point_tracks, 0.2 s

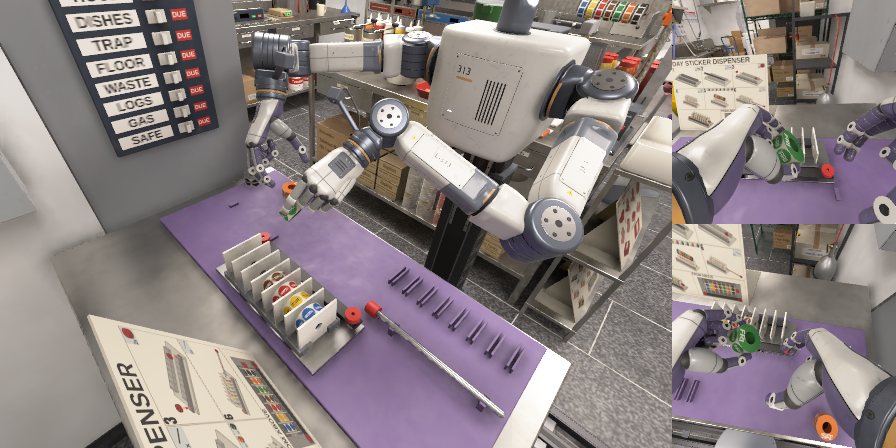R -103 -114 681, 49 77 40, -78 60 -19, 73, tips 15 3 124, 24 91 126, 6 91 126, -10 40 66, -21 39 59. L -76 -40 621, -60 54 59, 40 -44 80, 35, tips 15 -12 124, 15 -79 125, 6 -45 63, -10 -43 56, -22 -42 51. Base. Camera 568, 4 -76 -65
0: (251.0, 116.0, 0.633)
1: (303.3, 155.7, 0.690)
2: (267.2, 180.9, 0.673)
3: (0.015, 0.003, 0.124)
4: (0.024, 0.091, 0.126)
5: (0.006, 0.091, 0.126)
6: (-0.010, 0.040, 0.066)
7: (-0.021, 0.039, 0.059)
10: (332.3, 160.8, 0.550)
11: (301.7, 196.7, 0.643)
12: (287.1, 207.9, 0.599)
13: (0.015, -0.012, 0.124)
14: (0.015, -0.079, 0.125)
15: (0.006, -0.045, 0.063)
16: (-0.010, -0.043, 0.056)
17: (-0.022, -0.042, 0.051)
base: (0.000, 0.000, 0.000)

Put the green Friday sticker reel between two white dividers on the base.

0: (256.0, 117.8, 0.657)
1: (302.7, 156.5, 0.729)
2: (269.8, 180.5, 0.700)
4: (0.024, 0.090, 0.126)
5: (0.006, 0.090, 0.126)
6: (-0.010, 0.040, 0.065)
10: (314.6, 163.4, 0.534)
11: (293.0, 206.0, 0.626)
12: (280.2, 214.2, 0.596)
13: (0.016, -0.026, 0.123)
14: (0.016, -0.066, 0.123)
